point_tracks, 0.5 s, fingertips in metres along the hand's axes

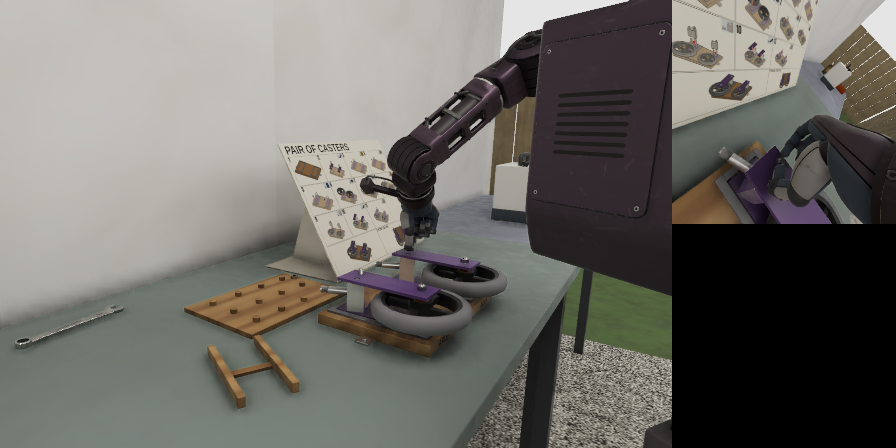R 144 48 888, 0 98 21, 33 -20 92, 7, tips 14 25 90, 15 49 92, 6 38 53, -9 36 47, -18 35 42. Base. Camera 307, 1 -98 -21
0: (412.7, 185.7, 0.862)
1: (408.9, 250.0, 0.875)
2: (411.5, 246.5, 0.900)
3 thumb: (0.014, 0.025, 0.090)
4 index: (0.015, 0.049, 0.092)
5 middle: (0.006, 0.038, 0.053)
6 ring: (-0.009, 0.036, 0.047)
7 little: (-0.018, 0.035, 0.042)
base: (0.000, 0.000, 0.000)

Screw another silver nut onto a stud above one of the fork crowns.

0: (411.7, 185.8, 0.864)
1: (415.4, 250.0, 0.877)
2: (403.3, 246.5, 0.901)
3 thumb: (0.014, 0.023, 0.090)
4 index: (0.014, 0.057, 0.091)
5 middle: (0.006, 0.037, 0.062)
6 ring: (-0.009, 0.034, 0.054)
7 little: (-0.019, 0.034, 0.048)
